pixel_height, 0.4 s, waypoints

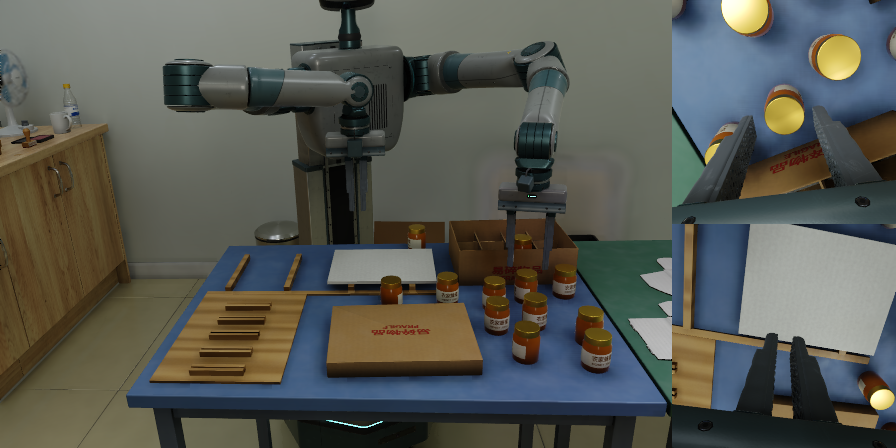R 27 417 1251, -1 100 0, 100 1 -7, 14. L 378 517 1116, 0 100 0, -94 0 33, 58. Base. Camera 603, -2 35 94, 100 5 0

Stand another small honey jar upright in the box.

R357204186 L526271061 B500500500
